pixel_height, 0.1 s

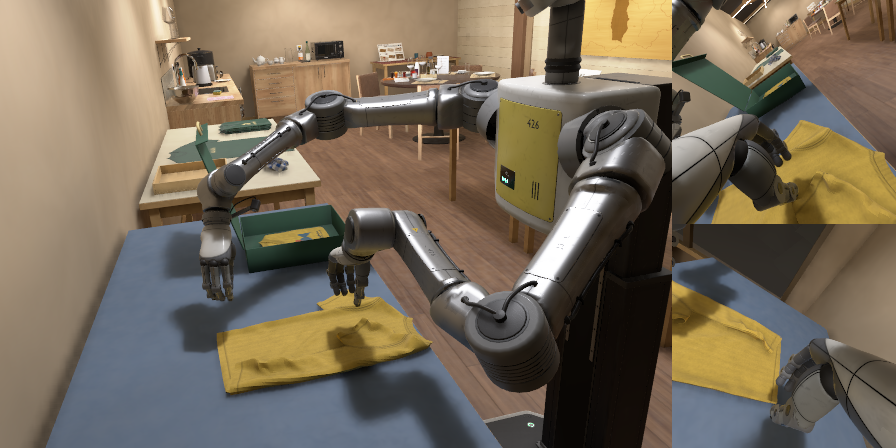R -280 545 1044, 1 100 1, -1 1 -100, 27, tips 15 29 134, 25 73 136, 6 73 135, -11 73 131. L 1 547 995, -4 100 7, 39 8 -92, 32, tips 15 -27 134, 25 -75 135, 6 -75 135, -11 -75 131. Base. Camera 649, -2 36 93, 100 7 0

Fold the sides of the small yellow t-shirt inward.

R223294099499499501499t500501500i500500500m500500500r500500500 L350285101498501499499t500500500i500500500m500500500r500500500 B500500500
